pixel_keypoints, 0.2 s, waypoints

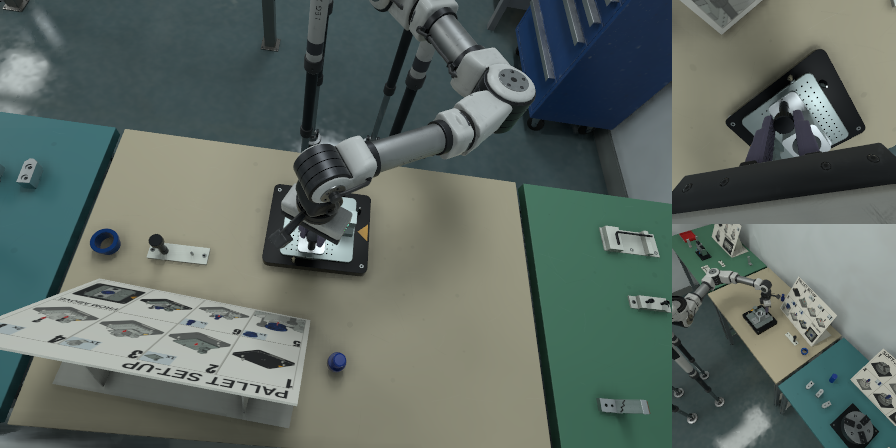R -44 23 731, -11 41 90, -87 -47 11, 25. Base. Camera 777, 11 -41 -90

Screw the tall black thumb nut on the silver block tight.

R481474500479522500474510501 B500500500
